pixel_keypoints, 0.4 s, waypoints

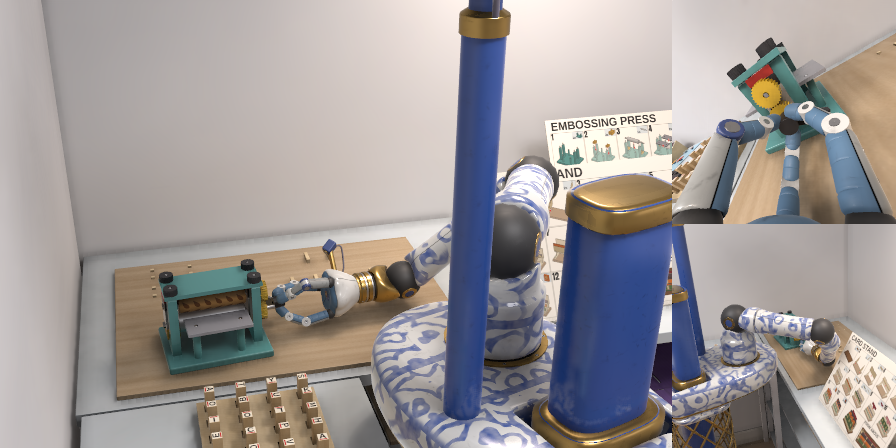R -101 148 1713, -93 15 -34, -17 64 75, 15, tips 0 -11 145, 20 -2 145, -3 15 143. Base. Camera 935, -1 -91 -43

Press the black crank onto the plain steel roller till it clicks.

R503599500447605496443626503t501525484i454499469m522465470 B500500500
